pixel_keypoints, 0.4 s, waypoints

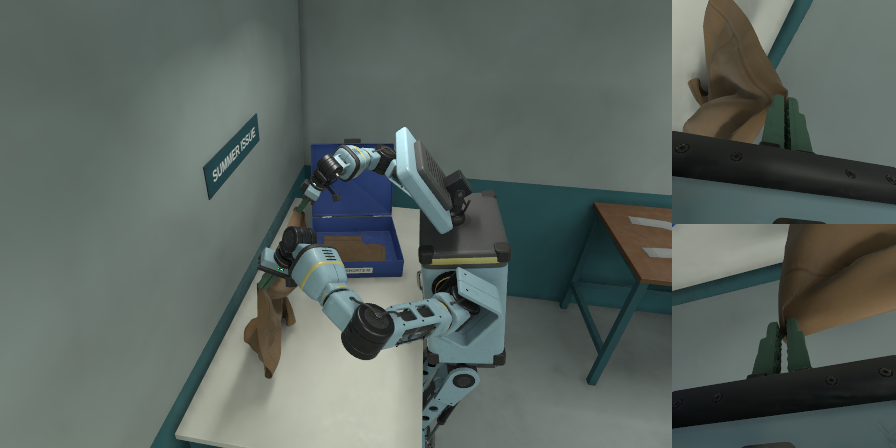R -131 -59 1614, -53 66 54, -17 54 -82, 8. L -209 174 1253, -54 64 55, -84 -36 -41, 3. Base. Camera 1292, 1 -84 -55

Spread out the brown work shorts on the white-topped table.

R486452503472486501471489507 L455567505435603507440605504 B499500500
